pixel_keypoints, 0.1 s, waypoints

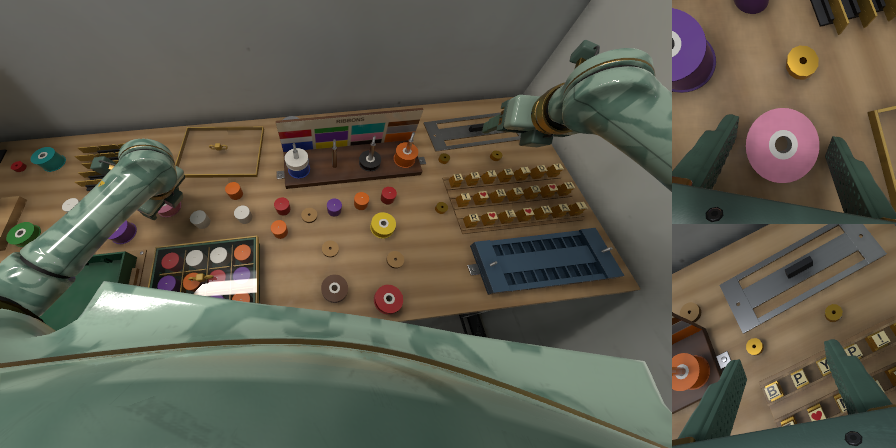R 341 -188 526, 7 -15 99, 99 12 -5, 65. L -408 -53 625, -46 20 87, 39 -83 39, 72. Base. Camera 568, 0 -43 -90

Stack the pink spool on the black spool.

R713334500 L323444515341445512316491513 B500500500
